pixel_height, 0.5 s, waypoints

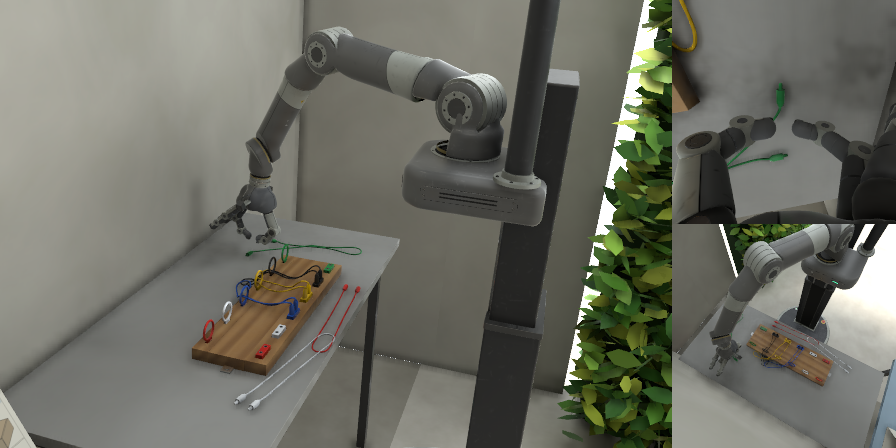R -198 808 1896, -9 99 5, -87 -10 48, 18, tips 0 -22 158, 30 124 157, 0 19 160, -30 125 157. Base. Camera 851, 2 37 93, 100 -6 0

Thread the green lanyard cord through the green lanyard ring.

R253249011493520490499t500500500i500500500m500500500r500500500 B500500500
